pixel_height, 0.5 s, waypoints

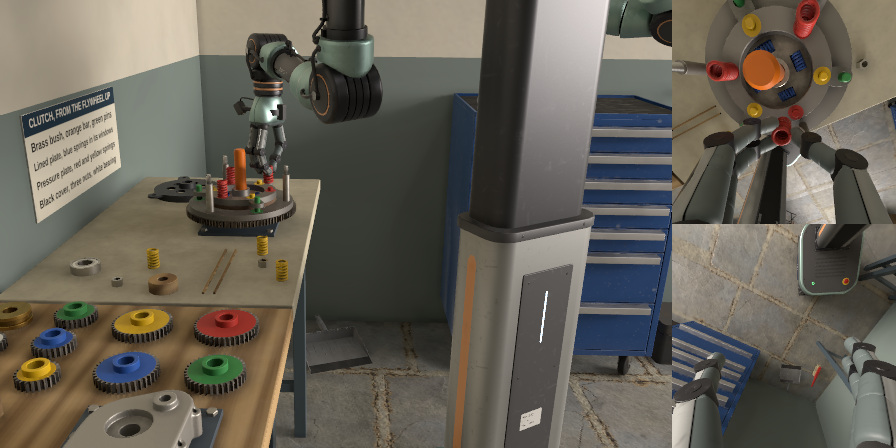R 406 228 1468, 0 100 0, -88 0 -47, 126, tips 0 -75 146, 12 74 147, -12 74 147. L -140 319 1301, -2 100 -3, 52 3 85, 11, tips 0 14 144, 12 -14 146, -12 -14 146. Base. Camera 455, 0 32 95, 100 -1 0

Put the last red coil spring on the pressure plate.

R510111227t500500500i500500500m500500500 L269170121500500502489t500489495i500510496m500510496 B500500500
